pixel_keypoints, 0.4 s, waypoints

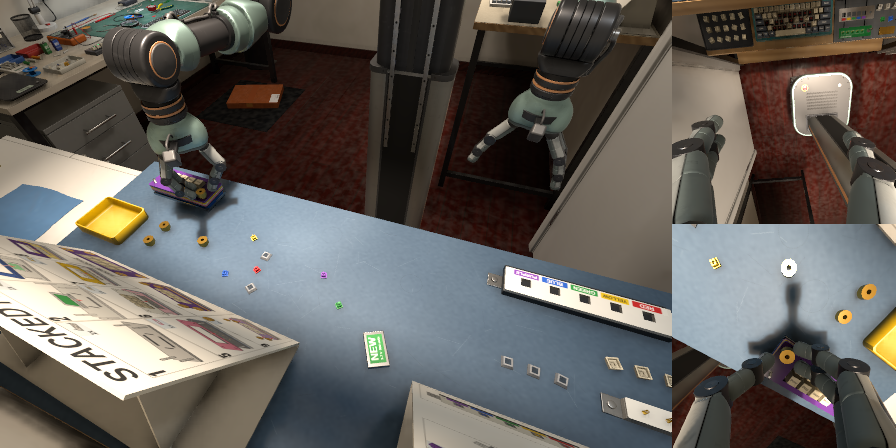R -255 -71 632, 3 67 74, -96 22 -15, 20, tips 0 -19 145, 12 18 147, -12 18 147. L 335 -108 631, 3 66 75, -87 -35 34, 126, tips 0 75 145, 12 -74 147, -12 -74 147. Base. Camera 471, -3 -67 -75

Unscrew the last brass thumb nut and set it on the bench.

R339361495373451476357437516t500499501i500500500m500500500 L703326500 B500500500
